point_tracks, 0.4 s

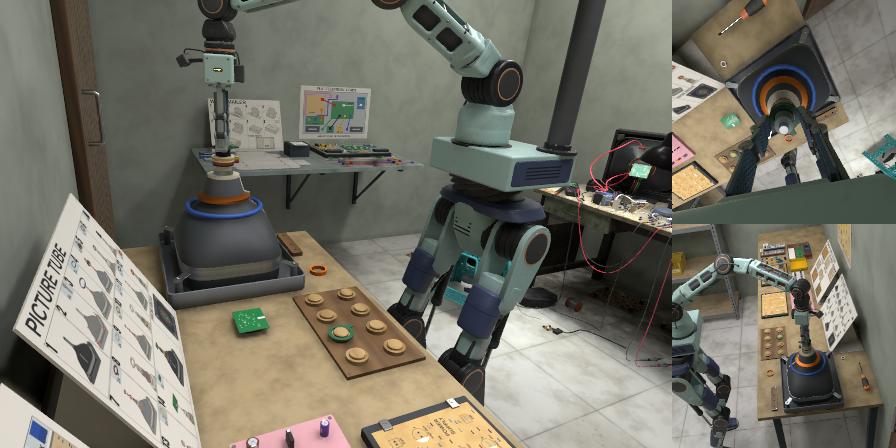R -260 -192 977, -6 94 34, -14 -35 93, 47. Base. Camera 480, 6 -94 -34
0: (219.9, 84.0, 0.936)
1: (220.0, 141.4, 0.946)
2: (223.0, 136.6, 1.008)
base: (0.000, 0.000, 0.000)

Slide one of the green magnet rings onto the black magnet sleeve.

0: (220.0, 85.9, 0.937)
1: (220.3, 142.9, 0.952)
2: (222.8, 138.7, 1.005)
